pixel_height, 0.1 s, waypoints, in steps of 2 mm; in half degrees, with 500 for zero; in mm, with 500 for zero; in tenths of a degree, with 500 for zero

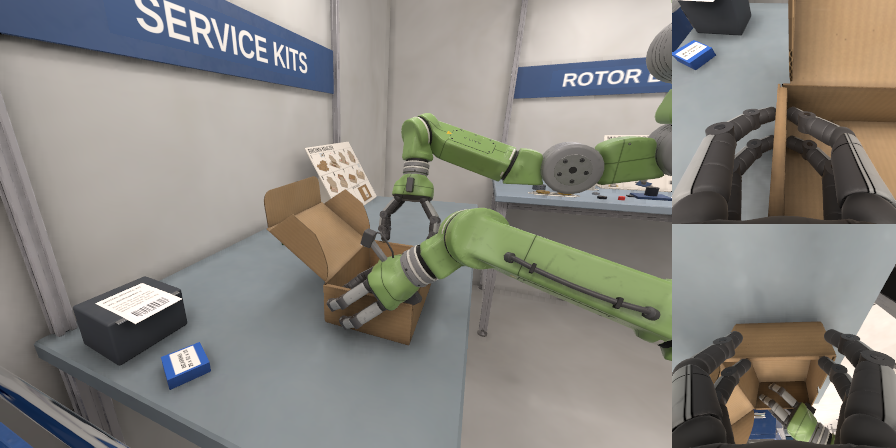R 165 259 681, -14 94 -32, 90 -1 -43, 91, tips 19 -54 147, 18 53 147, -18 50 148, -18 -50 147. L 7 309 473, -71 63 31, 41 1 91, 7, tips 19 9 145, 18 -14 144, -18 -14 144, -18 10 143. Base. Camera 1207, 0 31 95, 100 2 0

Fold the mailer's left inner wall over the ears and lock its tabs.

R406219492501500501501t500500500i500501500m500504498r500496499 L340302453502500504506t500504499i500497500m500497500r500503500 B500500500
